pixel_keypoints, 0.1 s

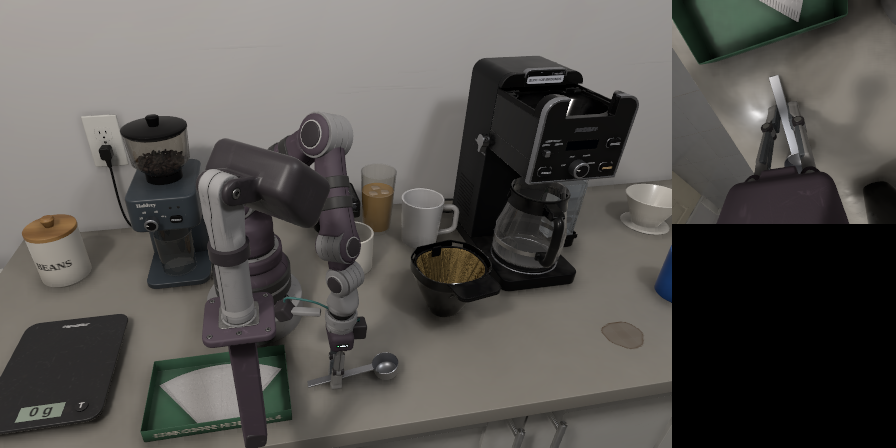R -1 232 729, -7 85 52, -17 -53 83, 11. Camera 601, 0 -85 -53

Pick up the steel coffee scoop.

R504631498499725504498710492
